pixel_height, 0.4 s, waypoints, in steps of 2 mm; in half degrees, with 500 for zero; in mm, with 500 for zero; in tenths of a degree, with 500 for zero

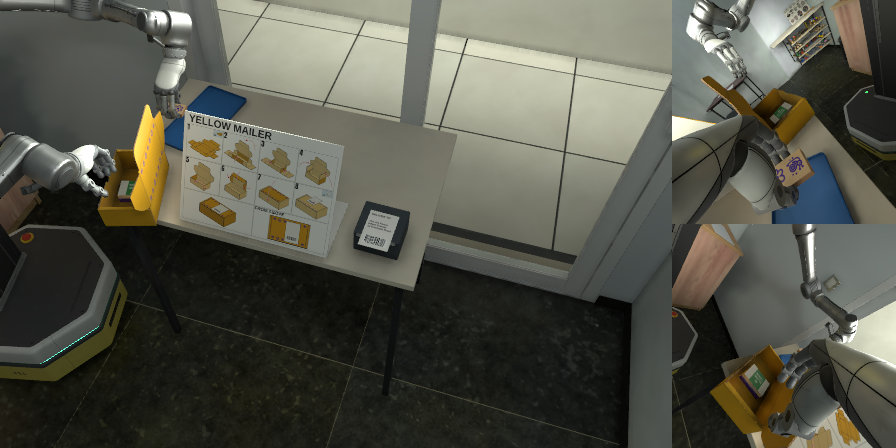R -575 1098 981, 25 96 13, -18 -9 98, 44, tips 14 20 134, 25 81 136, 7 81 136, -11 82 132. L -488 1194 1355, 4 100 -2, 26 1 97, 35, tips 14 -24 134, 25 -75 135, 7 -76 135, -11 -76 131. Base. Camera 2090, -1 79 61, 100 1 0

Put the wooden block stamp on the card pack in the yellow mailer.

R101181496500500500500t500500500m500499500 L145110454499478501485t501483496i499509498m500505498r500503499 B500500500
